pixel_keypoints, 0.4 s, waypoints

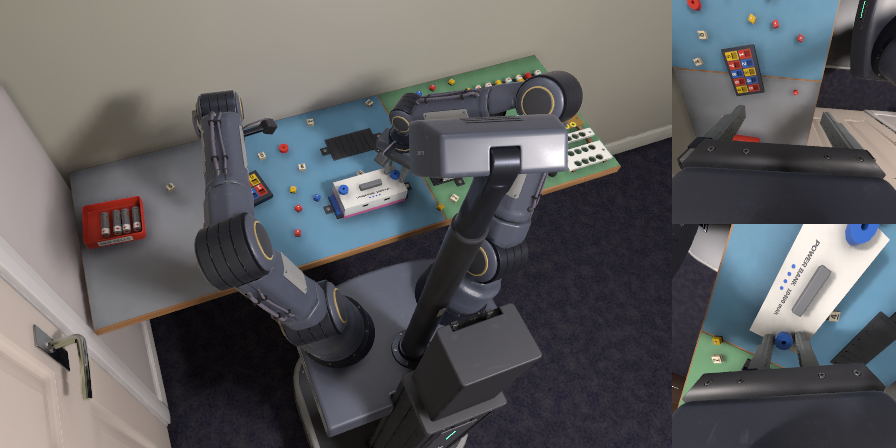R 150 -128 1404, -4 51 86, -83 -49 25, 32. L -213 -85 1176, -3 51 86, 35 81 -47, 110. Base. Camera 1202, 4 -51 -86

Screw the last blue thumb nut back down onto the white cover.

R564378500568420509549427491 L392385500408475500392404500 B500500500
